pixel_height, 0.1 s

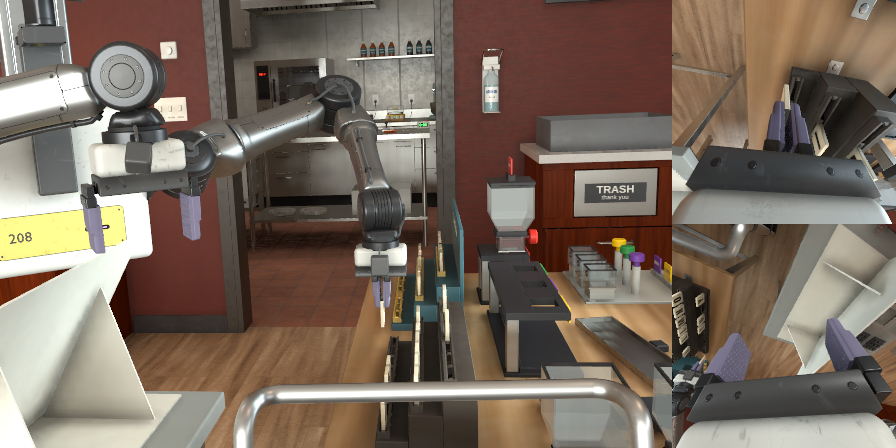R -223 151 760, 0 100 0, -89 0 -46, 94. L 70 398 1261, 0 100 -1, 99 0 -12, 5. Base. Camera 508, -1 19 98, 100 5 0

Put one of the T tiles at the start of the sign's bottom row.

R144232357 L384289110500500500495 B500500500
